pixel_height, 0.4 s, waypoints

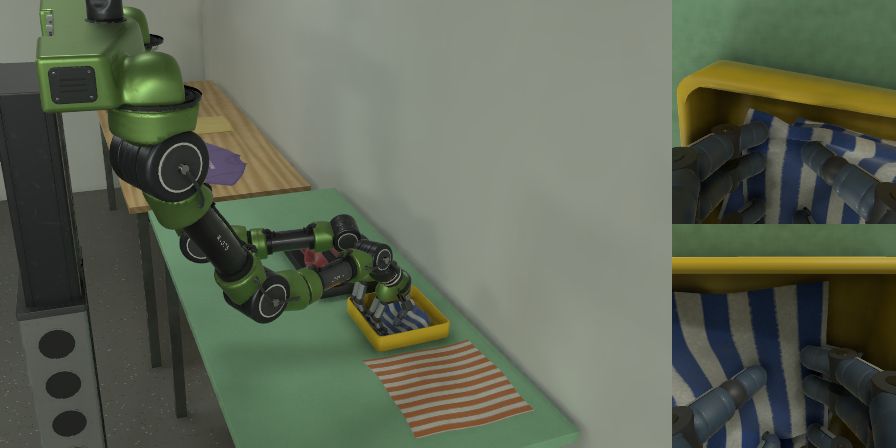R 163 986 1519, -2 99 13, -89 4 -46, 24, tips 0 -21 145, 12 20 147, -12 20 147. L 127 986 1585, 9 99 -10, 89 -3 45, 23, tips 0 21 145, 12 -19 147, -12 -20 146. Base. Camera 1014, 1 43 90, 100 -3 0

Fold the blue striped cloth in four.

R388323024500500500495t500504499i500497500m500497499 L373309024500500500495t500497499i500503499m500502499 B500500500
